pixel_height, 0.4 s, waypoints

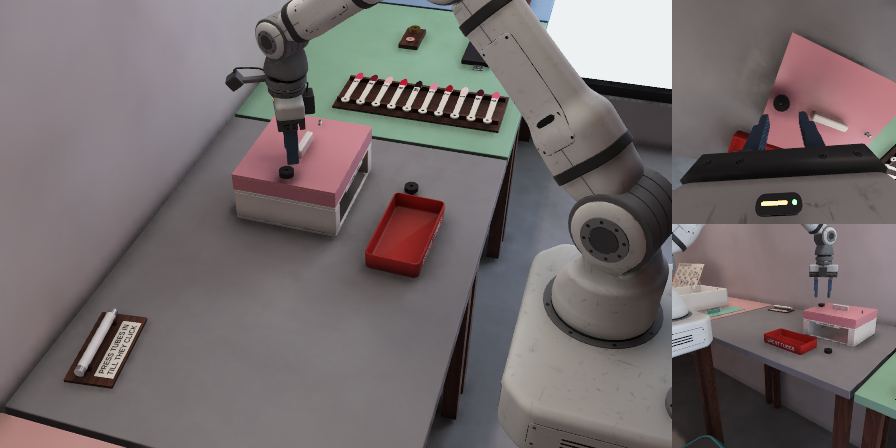R -97 830 1240, 1 100 0, -15 1 99, 42. Base. Camera 992, -1 63 78, 100 2 0

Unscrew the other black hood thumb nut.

R284155152500508500500 B500500500
